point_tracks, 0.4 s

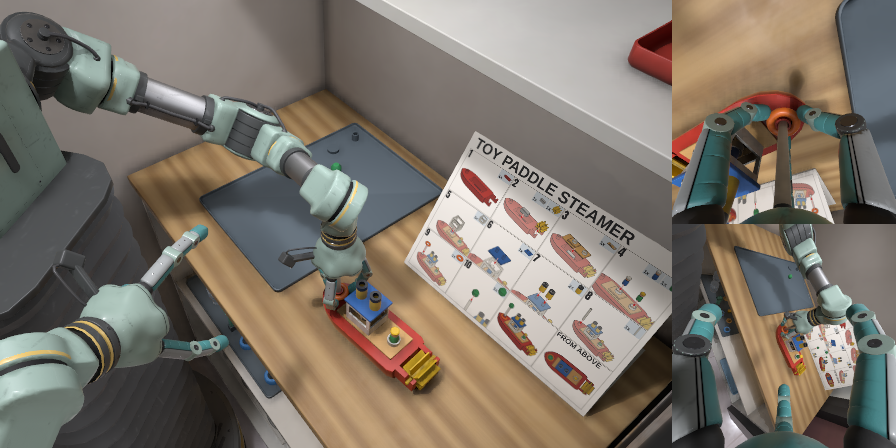R -194 83 677, 28 -23 93, 95 -6 -31, 142, tips 0 -82 147, 71 41 147, -71 41 147. L 5 123 1012, 0 67 74, -68 -54 49, 34, tips 0 25 147, 23 -12 146, -21 -12 146. Base. Camera 881, -1 -67 -74
0: (115.4, 329.9, 0.566)
1: (124.8, 291.4, 0.702)
2: (237.2, 288.0, 0.653)
3: (0.000, -0.082, 0.147)
4: (0.071, 0.041, 0.147)
5: (-0.071, 0.041, 0.147)
10: (337.7, 247.8, 0.923)
11: (327.8, 280.1, 1.026)
12: (347.7, 297.8, 0.999)
13: (0.000, 0.025, 0.147)
14: (0.023, -0.012, 0.146)
15: (-0.021, -0.012, 0.146)
base: (0.000, 0.000, 0.000)

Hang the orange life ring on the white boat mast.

0: (115.7, 329.8, 0.566)
1: (125.1, 291.4, 0.702)
2: (237.4, 288.0, 0.653)
10: (337.7, 248.1, 0.924)
11: (327.0, 279.9, 1.027)
12: (348.1, 298.6, 0.999)
13: (0.000, 0.028, 0.147)
14: (0.025, -0.013, 0.146)
15: (-0.023, -0.014, 0.147)
